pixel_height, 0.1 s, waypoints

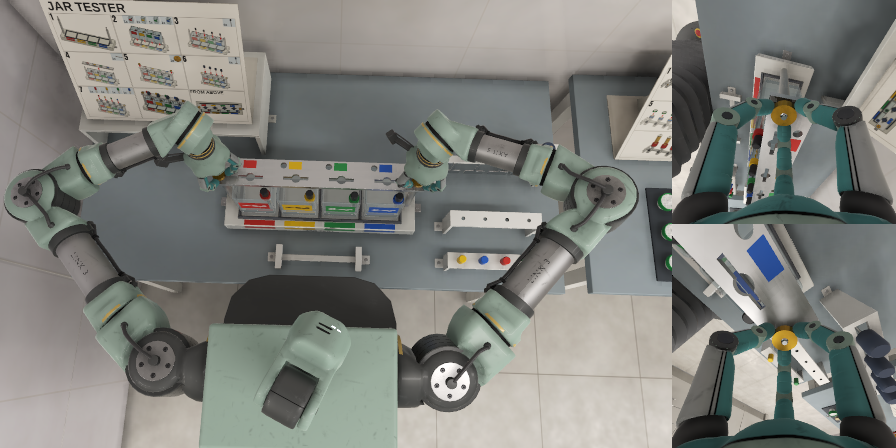R 192 1049 364, 0 100 0, 92 0 39, 26, tips 0 -21 147, 18 10 148, -18 11 147. L -262 1049 379, 0 100 0, -66 0 76, 27, tips 0 23 147, 18 -11 147, -18 -10 147. Base. Camera 1283, 0 97 24, 100 0 0

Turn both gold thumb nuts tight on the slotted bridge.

R417179232500546500482t500518491i478488486m520488487 L217172233501545500483t500489495i488507493m512507494 B500500500
